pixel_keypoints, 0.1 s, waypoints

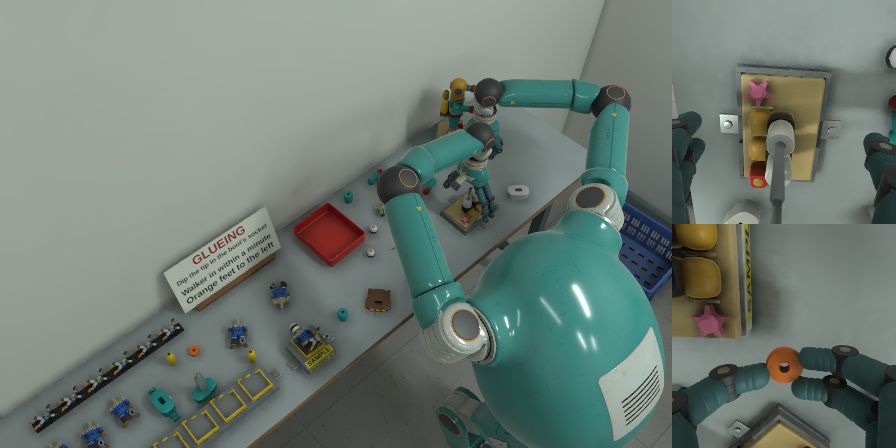R 398 -191 1915, 5 61 79, 100 3 -8, 17, tips 0 -19 130, 12 18 131, -12 12 130. L 348 -65 1806, 3 60 80, -66 -58 47, 126, tips 0 74 146, 12 -73 147, -12 -73 147. Base. Camera 1475, -3 -60 -80

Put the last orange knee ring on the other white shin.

R647346468637392470645394469t500506497i500494497m500499500 L610429491587451491625497493t500492499i500508500m500507500 B500500500
